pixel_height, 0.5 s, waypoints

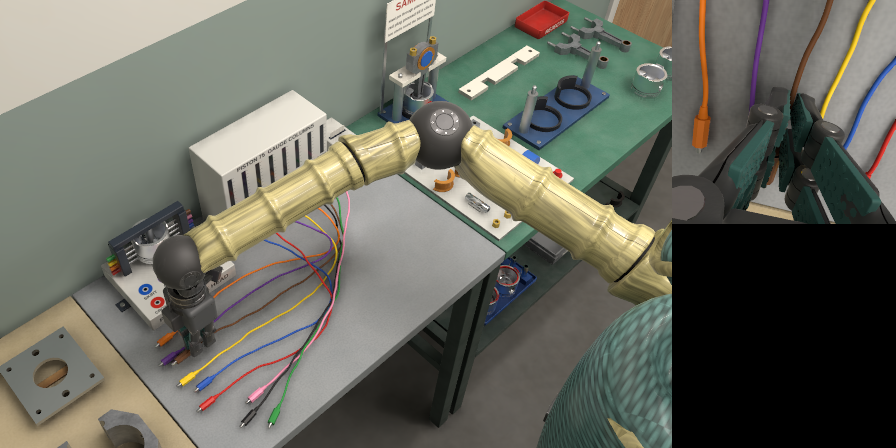R -250 1138 717, -1 100 0, 70 1 -72, 5. Camera 1174, 0 75 66, 100 0 0

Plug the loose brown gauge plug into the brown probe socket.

R192274143535433519495
